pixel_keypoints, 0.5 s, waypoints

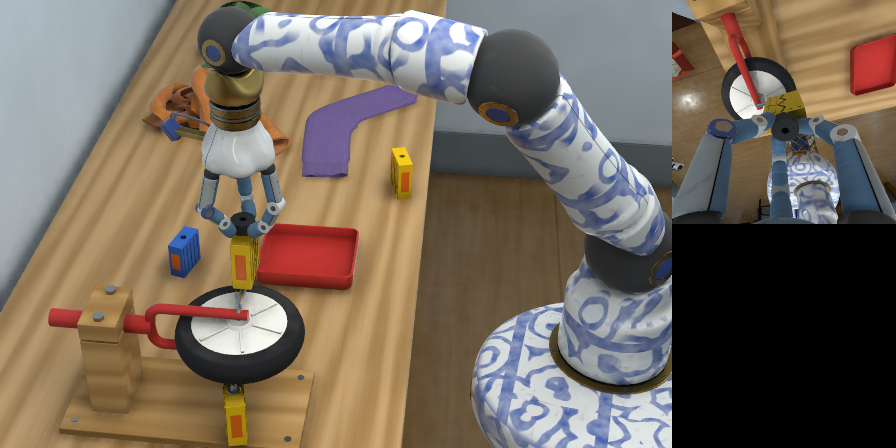R -116 -3 1400, 0 81 59, 79 -36 49, 24, tips 0 -19 145, 12 18 145, -19 3 145. Base. Camera 1091, 0 -81 -58

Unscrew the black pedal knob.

R402371500408503498406483500t500529482i476465473m540496474 B500500500
